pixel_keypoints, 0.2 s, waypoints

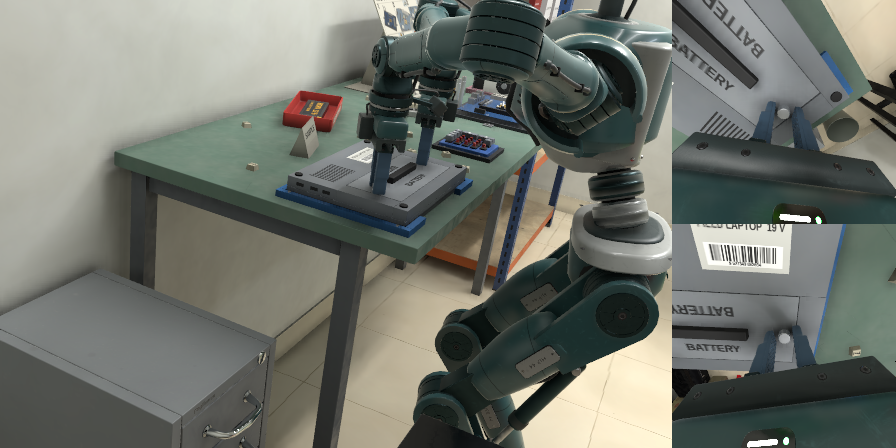R 164 -128 1404, -13 91 39, 20 -36 91, 24. L 69 -67 1229, -12 91 40, 10 41 -91, 25. Base. Camera 461, 12 -91 -39

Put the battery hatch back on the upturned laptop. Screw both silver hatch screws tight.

R597305501590403501581392499 L551333500550445504533431497 B500500500
